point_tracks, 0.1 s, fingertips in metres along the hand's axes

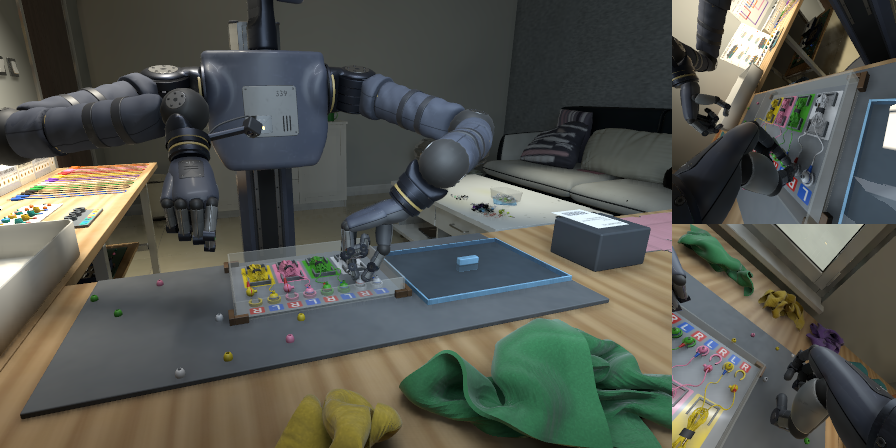R -189 37 614, 2 95 30, 30 28 -91, 11, tips 17 29 106, 17 66 108, 6 43 74, -10 40 66, -21 39 60. L 41 82 681, -14 98 12, 94 17 -29, 0, tips 16 -38 123, 16 -54 125, 7 -44 66, -10 -42 58, -21 -41 53. Base. Camera 324, -2 -95 -30
0: (199.6, 168.3, 0.577)
1: (208.8, 244.4, 0.628)
2: (209.2, 251.3, 0.600)
3 thumb: (0.017, 0.029, 0.106)
4 index: (0.017, 0.066, 0.108)
5 middle: (0.006, 0.043, 0.074)
6 ring: (-0.010, 0.040, 0.066)
7 little: (-0.021, 0.039, 0.060)
10: (370.2, 201.0, 0.666)
11: (365.1, 273.5, 0.678)
12: (353.6, 271.1, 0.684)
13 thumb: (0.016, -0.038, 0.123)
14 index: (0.016, -0.054, 0.125)
15 middle: (0.007, -0.044, 0.066)
16 ring: (-0.010, -0.042, 0.058)
17 little: (-0.021, -0.041, 0.053)
base: (0.000, 0.000, 0.000)

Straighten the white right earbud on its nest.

0: (199.6, 168.3, 0.577)
1: (208.8, 244.3, 0.628)
2: (209.1, 251.3, 0.600)
4 index: (0.017, 0.065, 0.108)
5 middle: (0.006, 0.043, 0.075)
10: (369.7, 201.6, 0.667)
11: (364.7, 274.0, 0.679)
12: (353.2, 271.6, 0.685)
13 thumb: (0.015, -0.041, 0.123)
14 index: (0.017, -0.050, 0.124)
15 middle: (0.007, -0.045, 0.066)
16 ring: (-0.010, -0.041, 0.059)
17 little: (-0.021, -0.041, 0.052)
